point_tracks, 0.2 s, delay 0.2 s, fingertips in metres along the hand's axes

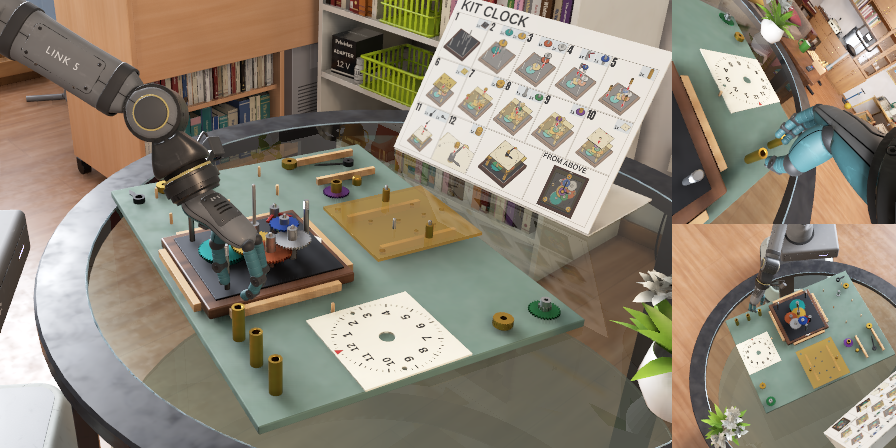R -117 69 1001, -3 87 49, 79 32 -53, 28, tips 13 19 105, 20 59 105, 6 59 105. Base. Camera 649, 3 -87 -49
0: (233.3, 191.2, 0.942)
1: (221.7, 274.3, 1.014)
2: (251.0, 288.9, 0.988)
3 thumb: (0.013, 0.019, 0.105)
4 index: (0.020, 0.059, 0.105)
5 middle: (0.006, 0.059, 0.105)
base: (0.000, 0.000, 0.000)

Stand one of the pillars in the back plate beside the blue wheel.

0: (233.5, 202.6, 0.951)
1: (222.1, 284.3, 1.022)
2: (251.1, 298.9, 0.997)
3 thumb: (0.013, 0.019, 0.104)
5 middle: (0.006, 0.060, 0.105)
